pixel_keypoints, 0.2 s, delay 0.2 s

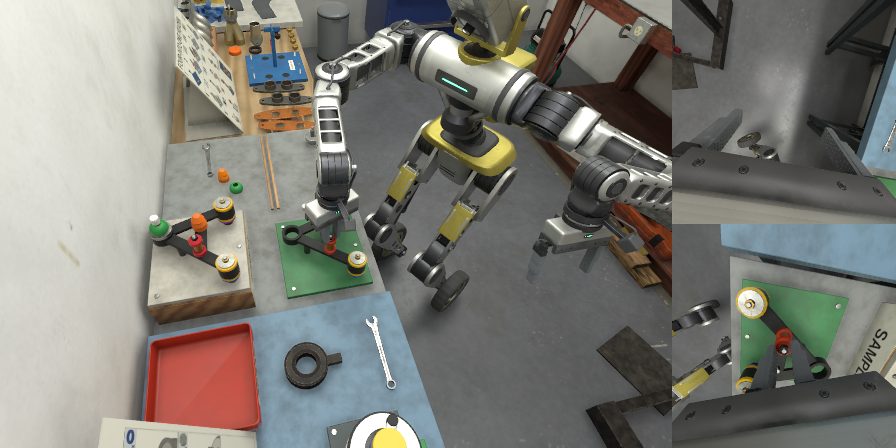R -12 25 893, -4 63 78, -81 43 -39, 19. L 440 93 753, 2 80 59, -98 15 -16, 110. Base. Camera 836, 3 -63 -78

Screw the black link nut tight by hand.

R496462501495504506493524495 B500500500
